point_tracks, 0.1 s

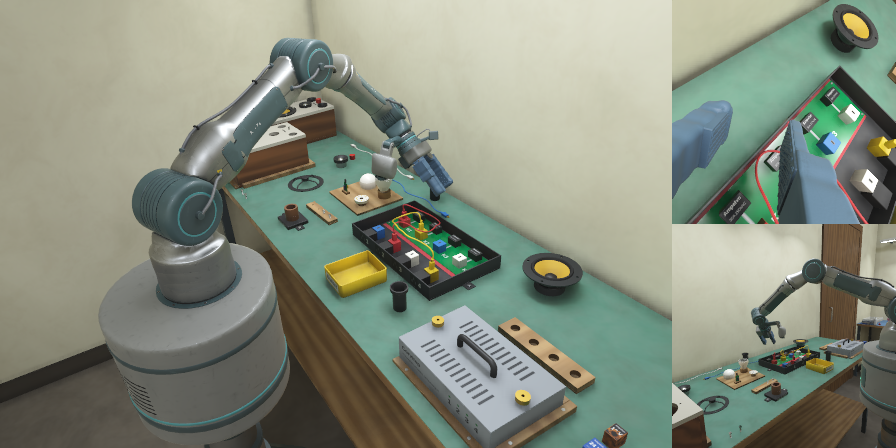R 283 -94 1380, 56 83 -4, -55 34 -76, 46. Base. Camera 784, -10 -85 -51
0: (413.5, 152.6, 1.385)
1: (443.3, 185.2, 1.405)
2: (433.7, 192.1, 1.355)
base: (0.000, 0.000, 0.000)

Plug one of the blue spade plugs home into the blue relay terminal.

0: (410.3, 158.5, 1.444)
1: (442.1, 187.1, 1.457)
2: (434.4, 192.9, 1.403)
